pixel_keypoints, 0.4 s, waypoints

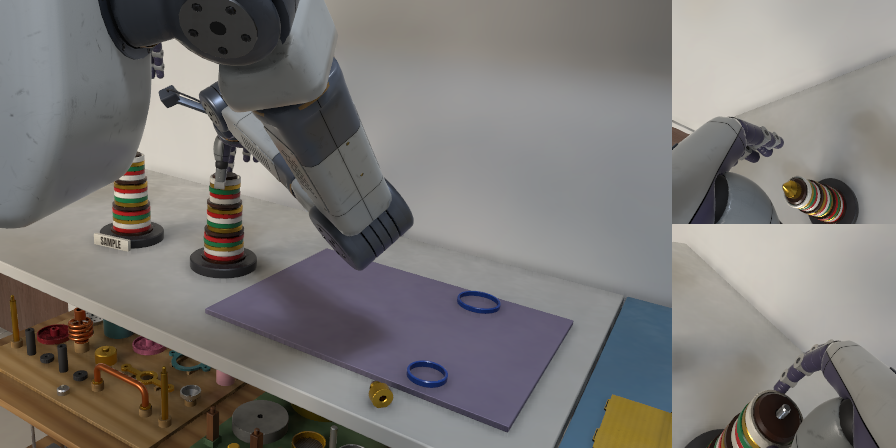R -194 -83 1136, -20 81 54, 16 -52 84, 77, tips 16 12 109, 22 76 126, 4 131 118, -15 128 112, -33 115 95. L -335 -260 1100, -7 94 32, -14 31 -94, 96, tips 15 12 123, 21 -106 124, 4 -106 125, -13 -107 122, -28 -104 102. Base. Camera 468, 7 -94 -32

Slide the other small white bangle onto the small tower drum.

R399340500383450498399411502t500499500i500511500m500500500l500500499 L306167500 B500500500
